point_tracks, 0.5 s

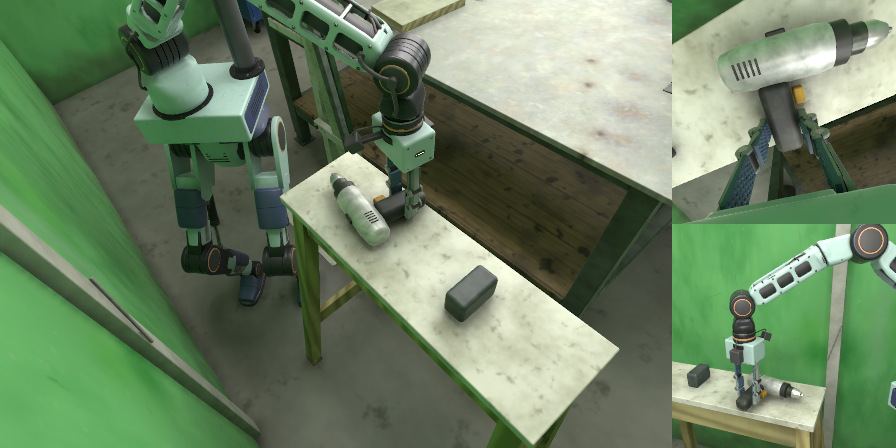R 128 -48 810, 13 61 78, -47 -66 59, 41. Camera 1541, -14 -61 -78
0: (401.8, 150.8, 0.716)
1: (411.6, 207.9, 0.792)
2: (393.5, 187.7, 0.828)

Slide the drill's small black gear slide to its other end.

0: (403.5, 146.4, 0.720)
1: (413.4, 200.5, 0.801)
2: (394.4, 186.7, 0.828)
